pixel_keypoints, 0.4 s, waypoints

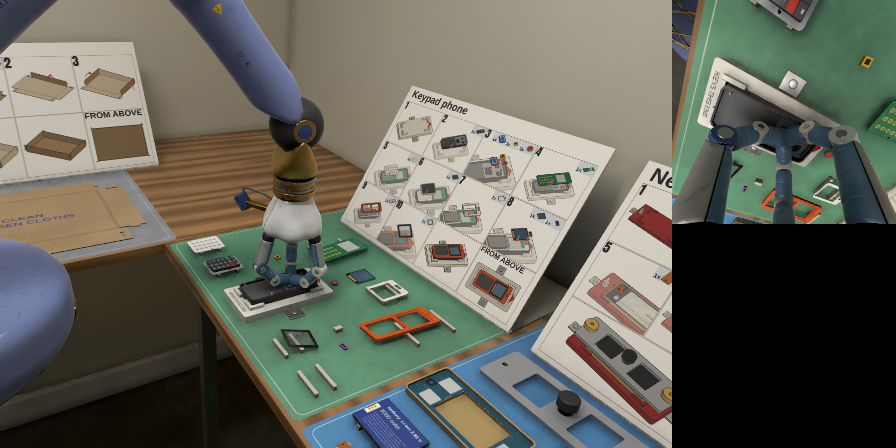R -71 91 836, -7 90 43, 84 -18 51, 0, tips 0 -8 133, 7 4 133, -7 4 133. Camera 1293, 7 -90 -44

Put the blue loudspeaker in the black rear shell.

R455483500445590498459585501t500504498i495497497m505497497
